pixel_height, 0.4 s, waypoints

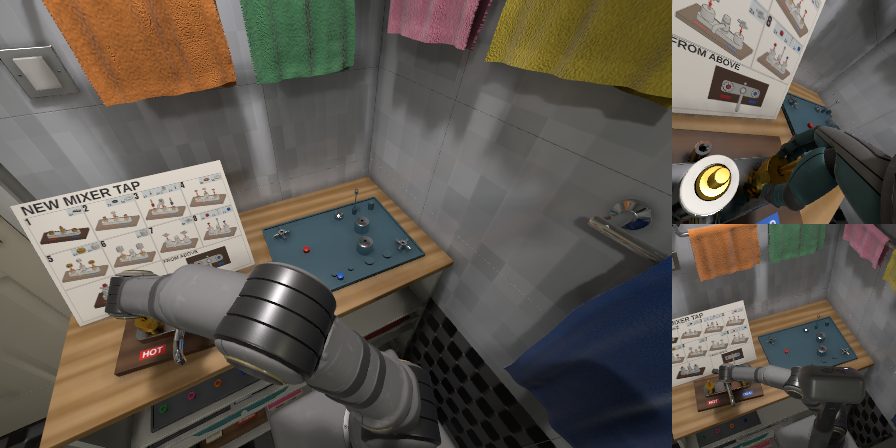R -272 554 324, 0 100 0, 49 0 87, 32, tips 14 17 104, 20 62 105, 6 62 105. Base. Camera 623, 0 69 72, 100 0 0

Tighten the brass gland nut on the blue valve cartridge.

R217299070500462500502t500498500i500501500m500502500 B500500500
